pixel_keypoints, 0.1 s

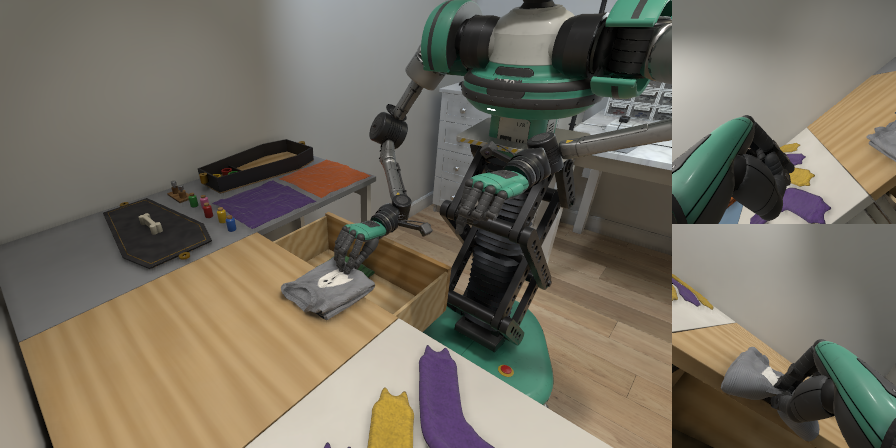R 28 104 898, -47 88 -5, -54 -34 -77, 1, tips 14 36 126, 20 51 126, 4 52 126, -12 47 121, -28 49 109. L 227 8 698, -44 89 14, 71 25 66, 0, tips 21 -44 80, 17 -47 124, 6 -44 74, -10 -40 66, -23 -38 60. Base. Camera 1330, -5 -87 -50

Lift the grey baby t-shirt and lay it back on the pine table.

R535488490513558492511556498t504526490i500485495m500494497r500500500l500501500 L656416500t500500500i499499500m500500501r500500501l500500500 B500500500
